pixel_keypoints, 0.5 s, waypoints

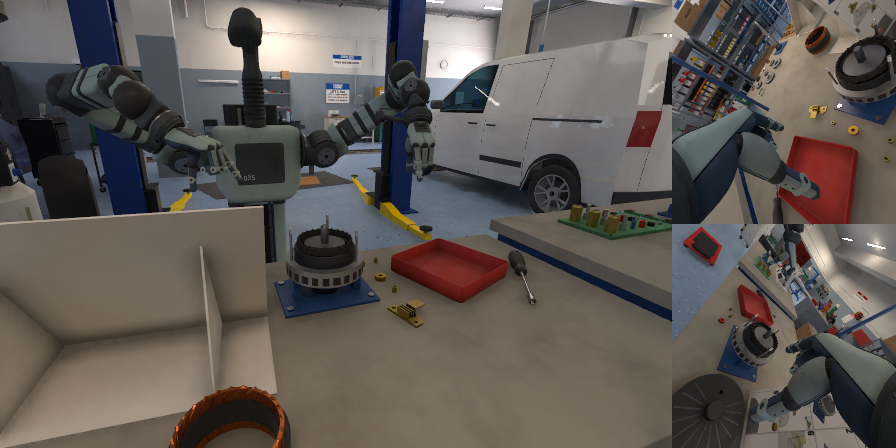R -237 -82 666, 21 93 29, 97 -16 -17, 61, tips 13 -11 103, 13 89 104, 5 36 66, -8 34 55. L 181 -118 780, -2 95 32, -6 -32 95, 59, tips 12 11 103, 13 -85 105, 5 -37 63, -9 -34 55. Base. Camera 384, 1 -95 -33

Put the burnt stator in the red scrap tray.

R378350518378446499408439507t500514502i499492502m500500498r500500500 L576344492571422484576430501t500487501i499508500m500500500r500500500 B500500500
